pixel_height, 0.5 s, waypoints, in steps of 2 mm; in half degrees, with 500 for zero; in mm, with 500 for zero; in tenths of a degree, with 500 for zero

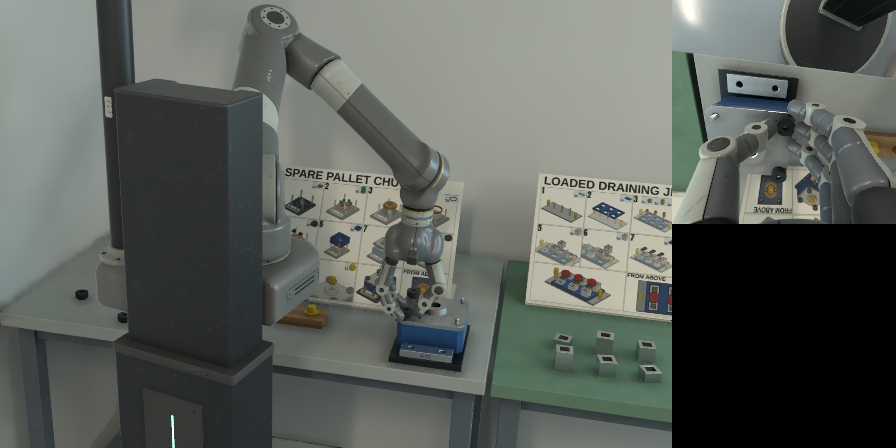R 162 727 1557, -3 100 0, -99 -3 17, 22, tips 0 -21 176, 30 13 177, 0 24 179, -30 15 177. Base. Camera 1575, 1 34 94, 100 -3 0

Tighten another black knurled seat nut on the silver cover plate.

R407304424500507500486t500501500i500501500m500498499r500501500 B500500500
